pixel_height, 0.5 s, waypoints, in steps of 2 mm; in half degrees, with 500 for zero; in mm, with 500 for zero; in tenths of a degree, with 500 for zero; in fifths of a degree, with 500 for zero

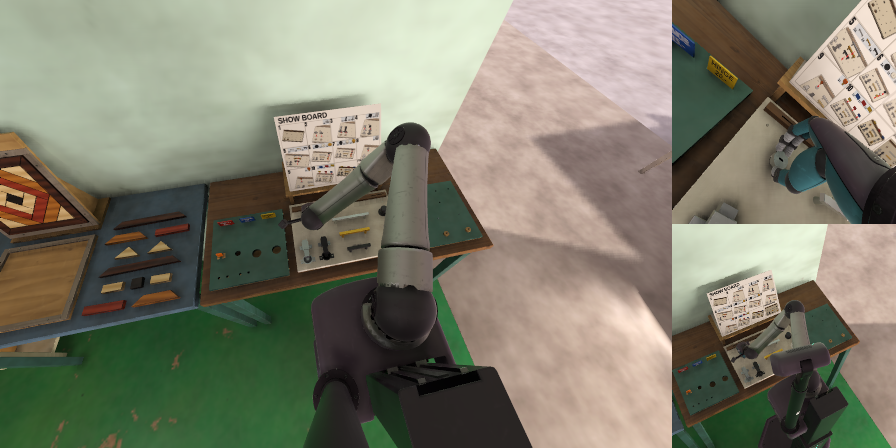R -107 833 487, 4 100 1, -25 0 97, 21, tips 15 29 124, 24 65 125, 6 65 126, -10 43 56, -21 41 51. Base. Head -12 60. Camera 1752, 0 87 50, 100 0 0

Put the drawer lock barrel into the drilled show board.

R309221459500500500484t500512497i499497500m500493498r499500500l500500500 B500500500
